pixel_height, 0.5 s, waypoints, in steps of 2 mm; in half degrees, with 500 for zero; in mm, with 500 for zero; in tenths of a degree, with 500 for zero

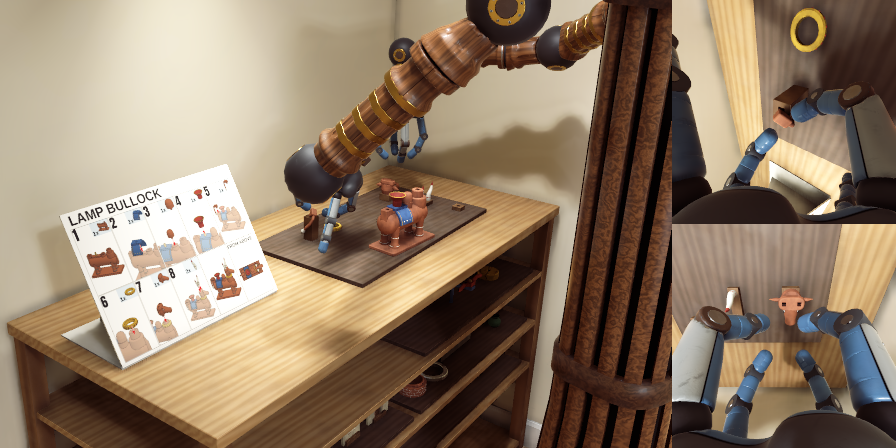R 192 644 2158, 0 100 0, -15 0 99, 54, tips 0 -37 179, 36 0 179, 0 36 179, -36 0 179. L -36 705 1831, -43 86 28, 90 37 25, 31, tips 0 25 162, 143 0 160, 0 -25 162, -145 0 158. Base. Camera 1654, 1 37 93, 100 -2 0

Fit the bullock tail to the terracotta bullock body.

R397152505t500500500i500500500m500500500r500500500 L312214470500500500497t500499500i504500497m500501501r500500500 B500500500
